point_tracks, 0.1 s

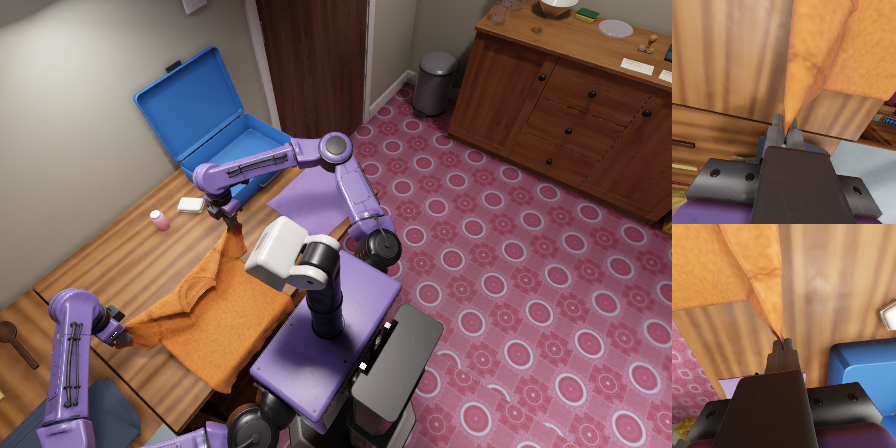R -321 -4 1161, 3 55 83, -84 -44 32, 3. L -550 294 971, 3 56 83, 84 44 -32, 7. Base. Camera 1085, -3 -55 -83
0: (220.0, 198.1, 1.061)
1: (233.8, 223.3, 1.157)
2: (228.4, 220.1, 1.165)
10: (96.5, 321.1, 0.872)
11: (125.6, 339.6, 0.967)
12: (118.8, 334.1, 0.976)
base: (0.000, 0.000, 0.000)

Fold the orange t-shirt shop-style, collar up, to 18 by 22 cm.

0: (219.1, 198.3, 1.065)
1: (233.2, 223.6, 1.161)
2: (227.2, 220.0, 1.169)
10: (96.6, 320.8, 0.876)
11: (125.0, 338.8, 0.973)
12: (119.2, 334.1, 0.980)
